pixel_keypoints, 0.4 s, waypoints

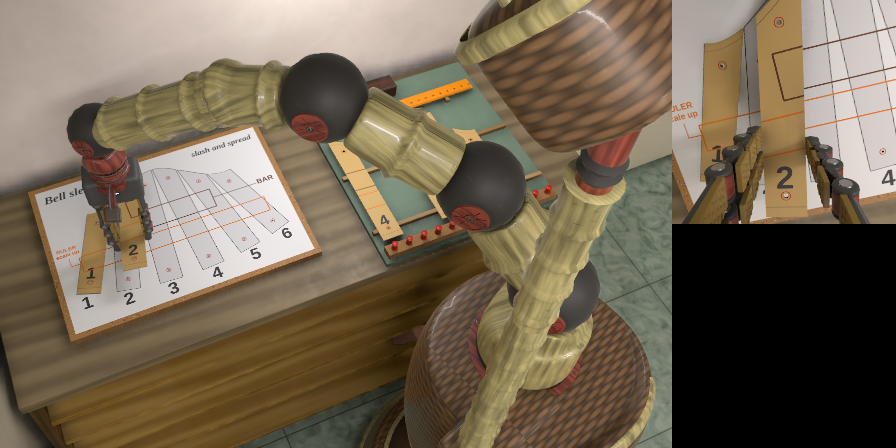R -368 15 1445, -2 57 82, 97 -18 14, 42. Base. Camera 1291, 3 -57 -82

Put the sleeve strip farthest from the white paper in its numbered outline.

R272469511270531510302523510 B500500500
